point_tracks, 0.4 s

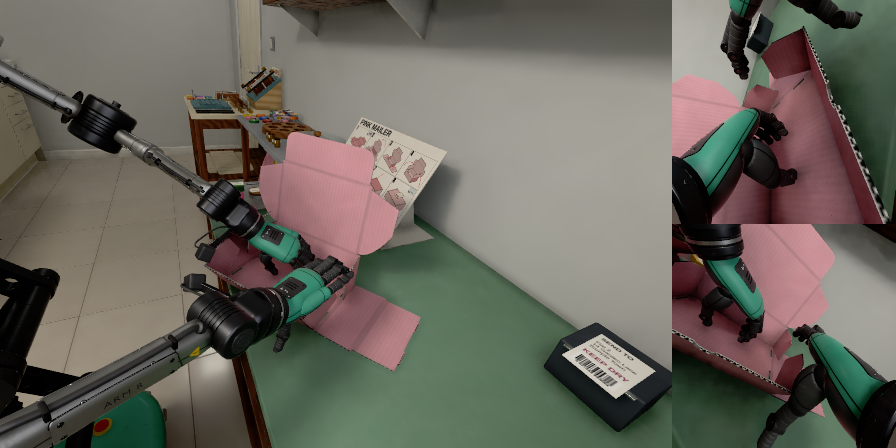R -47 149 553, 19 60 78, 54 -72 43, 96, tips 15 -37 107, 21 130 107, 4 131 108, -13 131 104, -30 124 85. L -105 113 680, 7 68 73, -96 -14 22, 53, tips 10 -12 124, 21 -80 125, 4 -80 125, -12 -81 122, -28 -83 109. Base. Camera 457, 9 -87 -49
0: (288.0, 274.8, 0.460)
1: (289.2, 334.7, 0.529)
2: (326.8, 280.3, 0.578)
3: (0.015, -0.037, 0.107)
4: (0.021, 0.130, 0.107)
5: (0.004, 0.131, 0.108)
6: (-0.013, 0.131, 0.104)
7: (-0.030, 0.124, 0.085)
10: (275.8, 239.8, 0.592)
11: (271.9, 271.5, 0.689)
12: (302.8, 277.5, 0.672)
13: (0.010, -0.012, 0.124)
14: (0.021, -0.080, 0.125)
15: (0.004, -0.080, 0.125)
16: (-0.012, -0.081, 0.122)
17: (-0.028, -0.083, 0.109)
base: (0.000, 0.000, 0.000)

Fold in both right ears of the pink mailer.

0: (291.2, 275.2, 0.464)
1: (291.7, 334.7, 0.532)
2: (328.9, 280.8, 0.581)
3: (0.014, -0.037, 0.107)
6: (-0.013, 0.130, 0.105)
7: (-0.030, 0.125, 0.084)
10: (275.3, 244.7, 0.607)
11: (275.1, 276.2, 0.700)
12: (299.2, 280.6, 0.687)
13: (0.028, -0.018, 0.124)
16: (-0.012, -0.080, 0.122)
